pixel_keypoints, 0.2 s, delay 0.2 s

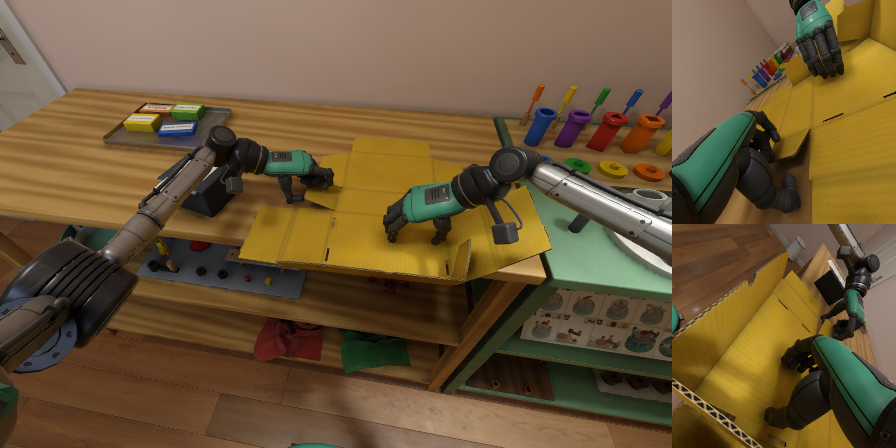R 152 27 593, 2 56 83, -99 -11 10, 65, tips 14 7 124, 20 88 125, 4 85 125, -12 87 121, -27 88 109. L -48 -64 690, 39 57 72, -90 39 17, 30, tips 15 -16 107, 16 -78 107, 6 -44 74, -10 -40 66, -21 -39 60. Base. Head 10 43. Camera 1336, -1 -67 -74

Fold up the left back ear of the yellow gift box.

R591472526595530522559525519t501505500i500496500m500499500r500500500l500500500 L469384478479454479498444486t500500500m500500500r500500501l500500501 B500500500 E500499
